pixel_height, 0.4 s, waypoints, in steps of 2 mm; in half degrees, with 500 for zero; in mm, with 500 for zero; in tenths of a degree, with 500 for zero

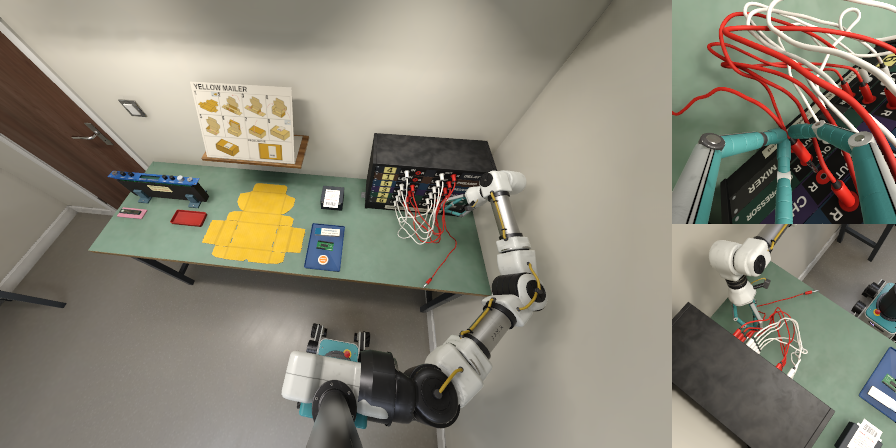R 503 865 583, -30 92 25, -25 -33 91, 0, tips 0 -3 200, 10 6 200, -5 3 201. Base. Camera 1859, -1 86 51, 100 1 0

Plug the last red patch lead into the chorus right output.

R443205498502499499513t500516494i482489492m523487489 B500500500
